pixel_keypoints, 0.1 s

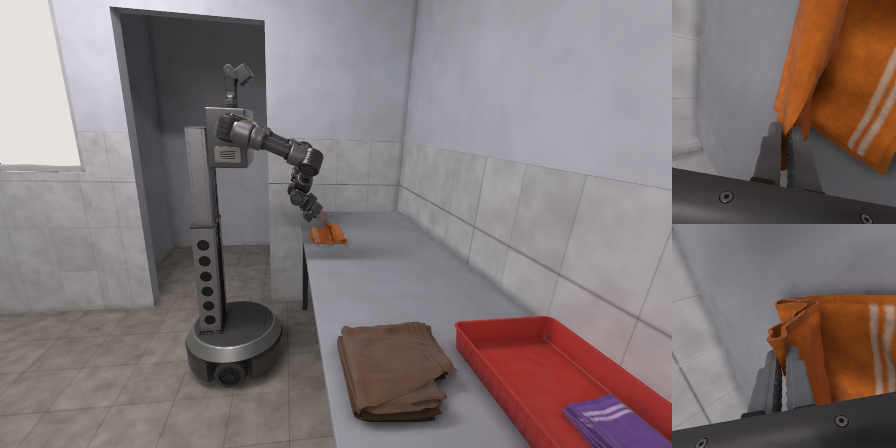R -57 -8 1744, 72 62 31, -68 72 13, 6. L -98 -70 1931, 72 62 32, -68 72 13, 7. Base. Camera 638, 4 -95 -30

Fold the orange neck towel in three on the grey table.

R470478501488498501487500500 L467465501481485501482483502
